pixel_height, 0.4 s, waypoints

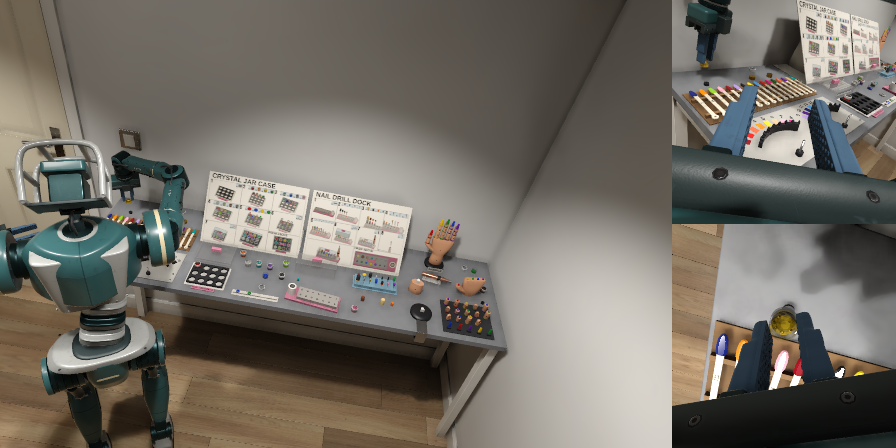R -704 1288 1599, -5 99 12, 91 0 41, 22. L -876 1182 1221, 78 -1 63, 63 -1 -78, 44. Base. Camera 1369, 10 63 77, 99 -16 0

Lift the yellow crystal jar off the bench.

R113198128499492499478 L061222187500500500500 B500500500
